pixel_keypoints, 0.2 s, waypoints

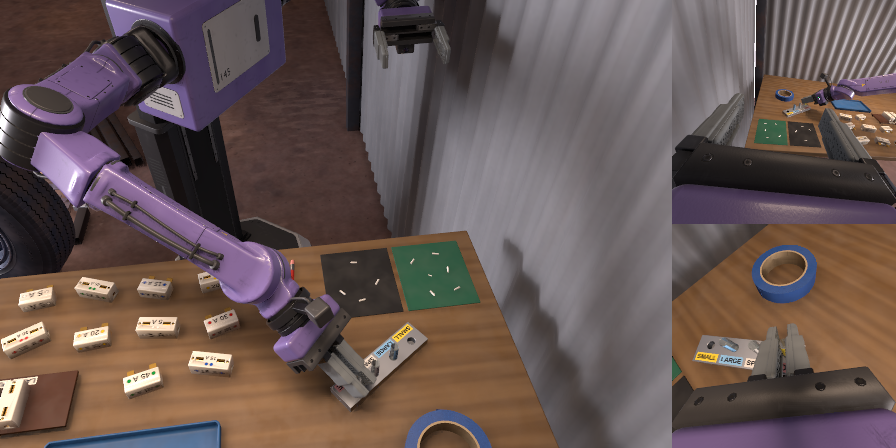R 34 218 708, 67 73 14, -54 61 -59, 11. L 135 -288 882, 8 76 -64, -100 9 -2, 94. Camera 707, -1 -70 -72

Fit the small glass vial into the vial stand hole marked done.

R461648517527726505517748509 L566194500
